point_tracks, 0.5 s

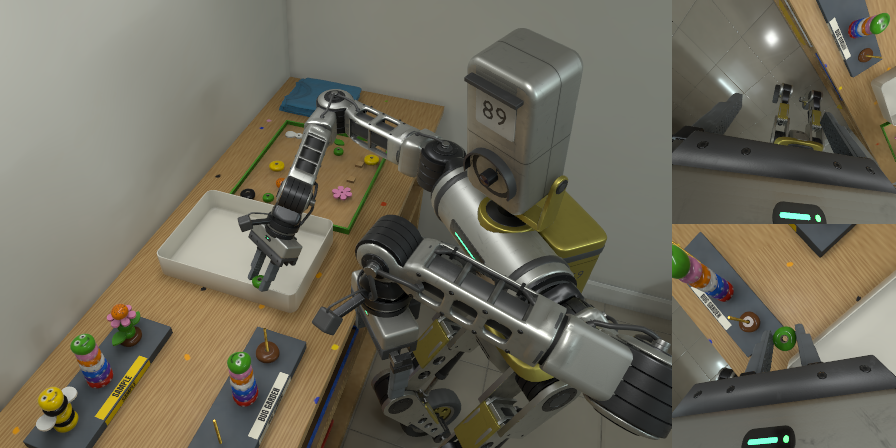R -163 119 1205, -39 85 36, -64 -53 55, 31. L 59 179 785, 0 73 69, -33 -65 69, 110. Base. Camera 1069, 1 -73 -69
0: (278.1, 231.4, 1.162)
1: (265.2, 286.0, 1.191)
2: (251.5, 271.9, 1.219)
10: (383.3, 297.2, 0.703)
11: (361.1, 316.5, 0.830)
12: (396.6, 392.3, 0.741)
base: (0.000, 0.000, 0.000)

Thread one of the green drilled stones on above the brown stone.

0: (289.1, 255.8, 1.110)
1: (279.7, 313.2, 1.138)
2: (264.1, 302.5, 1.157)
10: (383.4, 297.1, 0.703)
11: (361.1, 316.4, 0.830)
12: (396.6, 392.3, 0.741)
